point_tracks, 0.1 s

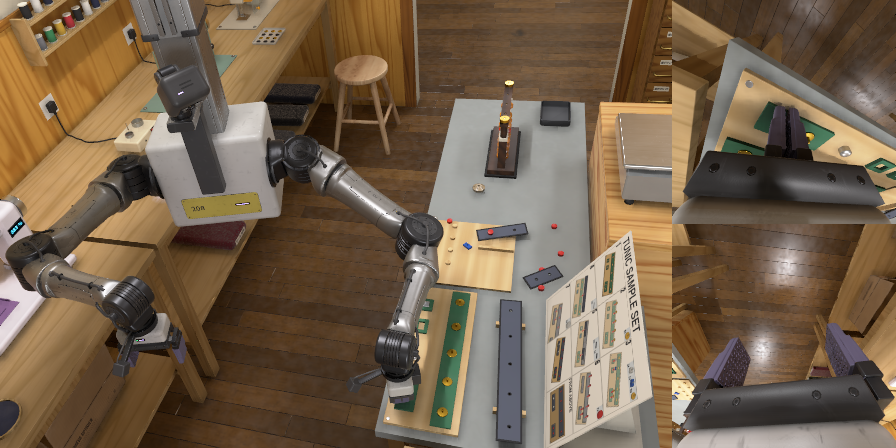R -376 275 1280, 12 74 66, -99 10 8, 94. L 144 387 1372, 12 74 66, -8 -66 75, 3. Base. Camera 1243, -12 -74 -66
0: (136.9, 317.5, 1.200)
1: (182.7, 351.5, 1.276)
2: (130.1, 355.9, 1.284)
10: (396.0, 363.3, 1.292)
11: (398.2, 390.1, 1.381)
12: (399.7, 399.0, 1.363)
base: (0.000, 0.000, 0.000)

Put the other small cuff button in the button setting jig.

0: (136.8, 317.5, 1.201)
1: (182.6, 351.5, 1.276)
2: (130.0, 355.9, 1.285)
10: (396.0, 363.9, 1.293)
11: (398.2, 391.0, 1.381)
12: (399.6, 398.7, 1.366)
